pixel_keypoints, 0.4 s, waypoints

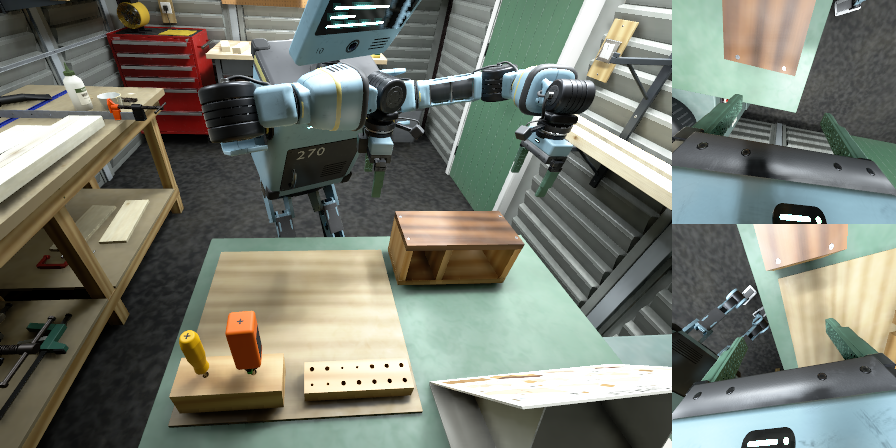R 90 -112 790, -5 77 63, 7 63 -77, 110. L 497 -115 821, -4 78 63, -7 -63 78, 110. Base. Camera 1461, 4 -78 -63

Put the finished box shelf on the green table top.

done
